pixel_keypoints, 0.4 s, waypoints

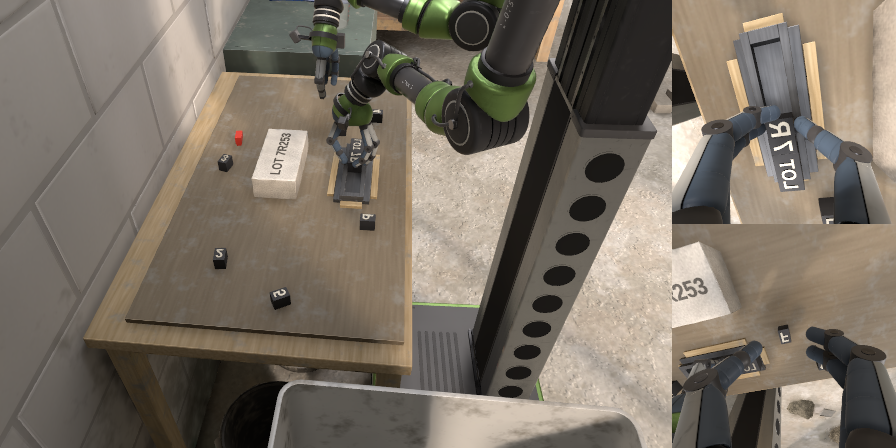R -24 -335 1313, 1 73 69, 24 -67 70, 48, tips 0 -33 145, 12 32 147, -12 32 147. L 37 -148 1243, 2 85 52, -93 -18 33, 23, tips 0 20 144, 12 -12 144, -12 -28 147. Base. Camera 804, 0 -73 -69

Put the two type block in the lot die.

R488221500485304498492281502t500500500i500501500m500501500 L497305431482385433513386442t500512501i500481502m500495499 B499500500
